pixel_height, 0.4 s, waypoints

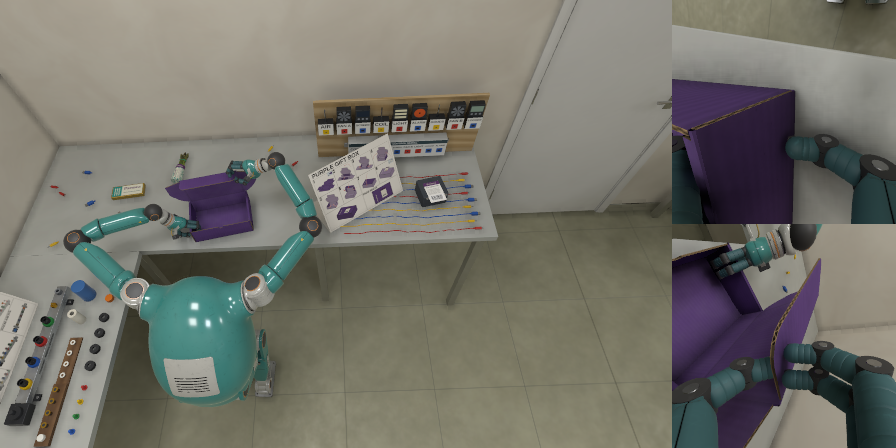R -498 1384 1167, -90 42 4, -40 -89 23, 1, tips 0 -11 130, 12 8 131, -12 5 128. L -703 1634 1038, 47 88 9, -87 48 -13, 10, tips 0 10 124, 12 -20 128, -12 -14 132. Base. Camera 1646, -3 83 55, 100 4 0

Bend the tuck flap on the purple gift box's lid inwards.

R231179233552474496499t500517487i500484491m500489496 L196234001499500499490t500498502i500500500m500511495
